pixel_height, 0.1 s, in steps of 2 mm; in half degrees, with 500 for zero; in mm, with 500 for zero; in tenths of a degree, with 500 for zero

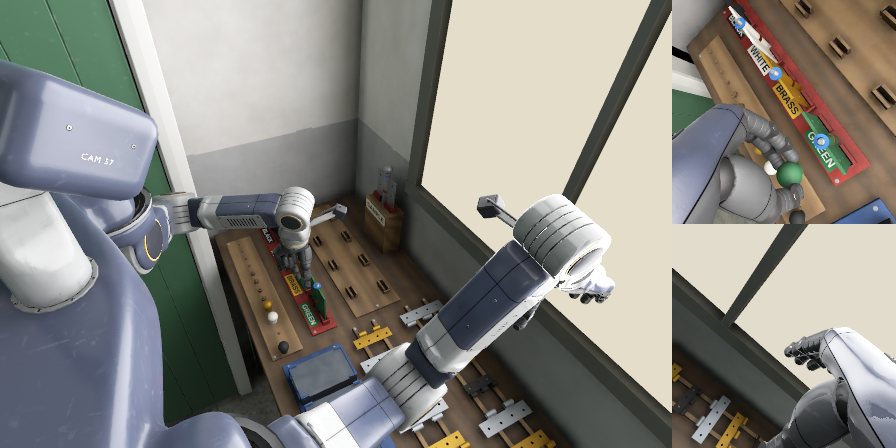R 314 490 377, 0 100 0, 83 0 55, 96, tips 15 -12 123, 21 106 124, 4 106 125, -13 107 122, -28 104 102. L -75 734 637, 16 92 -37, 38 -40 -84, 19, tips 15 -30 124, 24 -63 126, 6 -65 125, -10 -42 56, -22 -42 51. Base. Camera 1749, 0 66 75, 100 0 0

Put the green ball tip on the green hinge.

R545303629t500500500 L312272508500466500485t502486496i498508497m500506498r500500500l500500500 B500500500
